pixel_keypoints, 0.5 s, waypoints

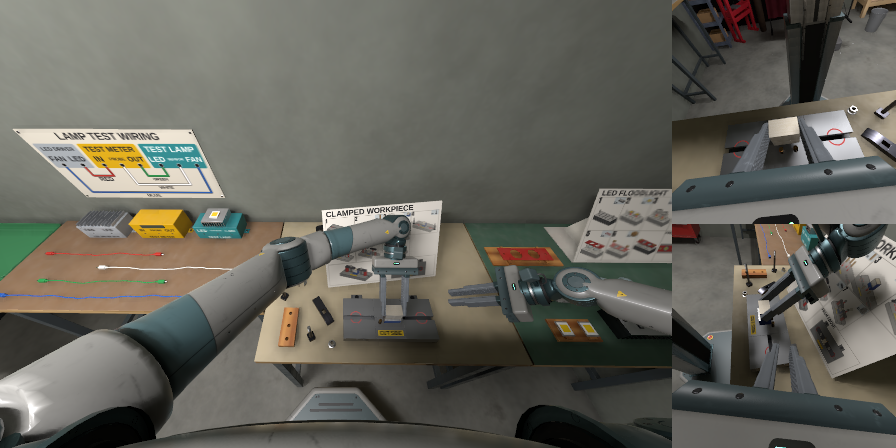R 342 213 649, -67 31 67, 31 -71 63, 19. L 176 265 685, -1 100 6, -100 -1 0, 50. Base. Head 0 48. Camera 793, 0 -67 -75

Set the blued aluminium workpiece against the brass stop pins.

R664602500 L557573515546629515565631515 B500500500
